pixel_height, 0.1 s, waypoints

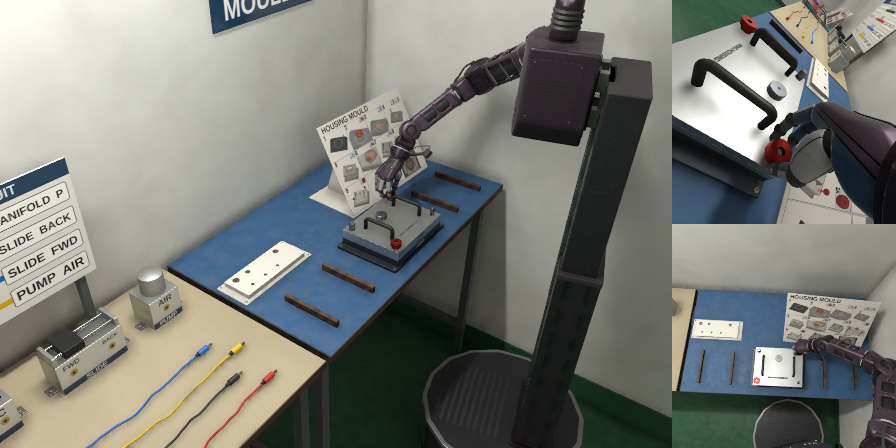R 166 995 1604, 1 100 1, -69 1 -72, 19, tips 10 23 104, 27 54 105, 4 55 104, -8 34 48, -18 34 43. Base. Camera 1070, 0 57 82, 100 0 0

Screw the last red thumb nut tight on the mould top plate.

R389193076499578501485t512539478i490479491m500484494r499502500l500500500 B500500500
